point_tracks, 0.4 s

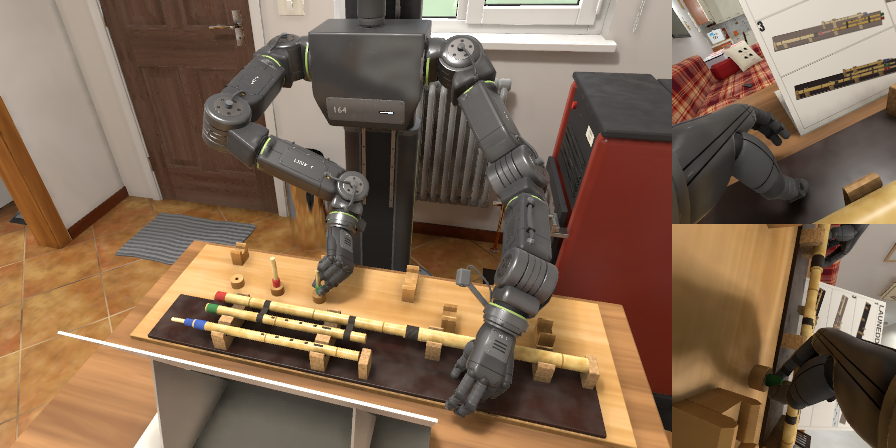R -31 122 849, -63 77 14, 44 50 -75, 2, tips 12 28 105, 13 49 107, 6 37 56, -8 35 50, -18 33 45. L 183 252 665, -35 77 54, 28 -46 84, 51, tips 13 -7 104, 20 -71 105, 5 -71 105, -8 -34 55, -18 -33 50. Base. Camera 632, -4 -82 -57
0: (358.2, 238.9, 0.832)
1: (316.9, 282.2, 0.857)
2: (321.6, 289.1, 0.840)
3: (0.012, 0.028, 0.105)
4: (0.013, 0.049, 0.107)
5: (0.006, 0.037, 0.056)
6: (-0.008, 0.035, 0.050)
7: (-0.018, 0.033, 0.045)
10: (498.6, 338.8, 0.600)
11: (455.9, 370.3, 0.695)
12: (453.9, 406.9, 0.634)
13: (0.013, -0.007, 0.104)
14: (0.020, -0.071, 0.105)
15: (0.005, -0.071, 0.105)
16: (-0.008, -0.034, 0.055)
17: (-0.018, -0.033, 0.050)
base: (0.000, 0.000, 0.000)

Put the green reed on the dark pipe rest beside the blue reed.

0: (355.0, 225.7, 0.812)
1: (314.7, 271.8, 0.838)
2: (318.9, 277.8, 0.823)
3: (0.014, 0.038, 0.102)
4: (0.015, 0.038, 0.103)
6: (-0.008, 0.035, 0.049)
7: (-0.017, 0.033, 0.045)
10: (496.6, 342.3, 0.606)
11: (454.8, 373.3, 0.701)
12: (452.7, 410.6, 0.639)
13: (0.006, -0.005, 0.104)
